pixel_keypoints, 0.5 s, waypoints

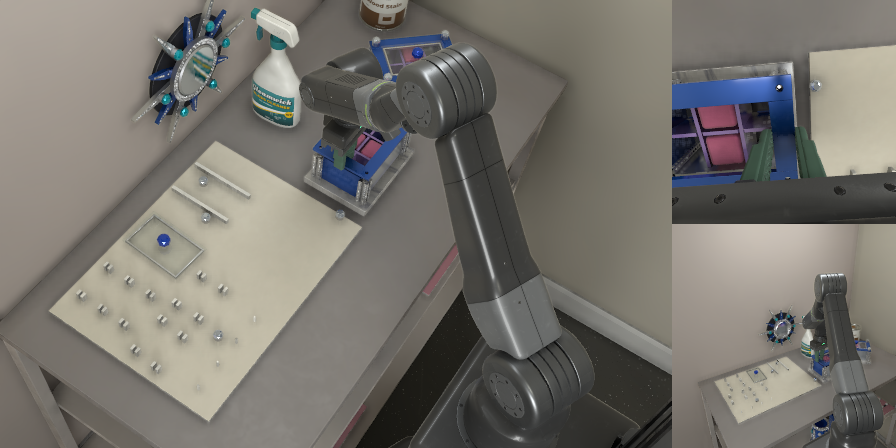R 16 -126 1679, -8 56 82, -54 67 -51, 22. Base. Camera 1445, 8 -55 -83

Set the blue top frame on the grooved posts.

R513347509509403505503413512
